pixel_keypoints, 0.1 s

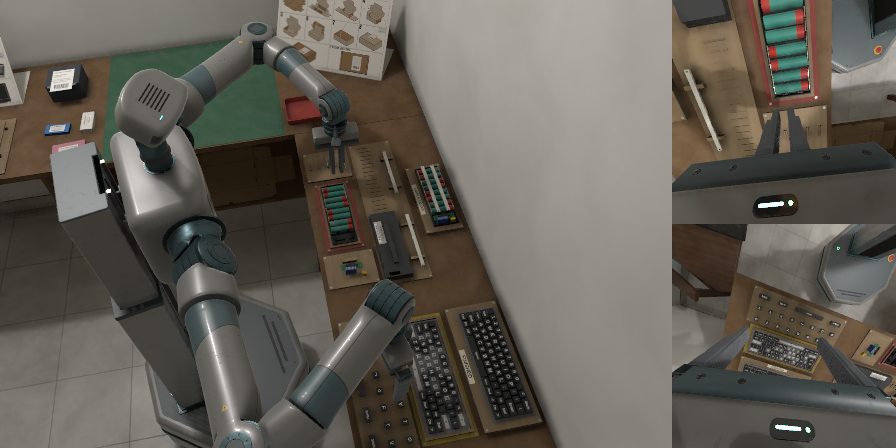R 102 294 1202, 3 60 80, -37 -73 57, 128. L 3 -172 1793, 3 60 80, -98 16 -8, 14. Base. Camera 2191, -4 -60 -80

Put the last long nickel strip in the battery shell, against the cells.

R550671500563757500533664500 L504355522500397521510395521 B500500500
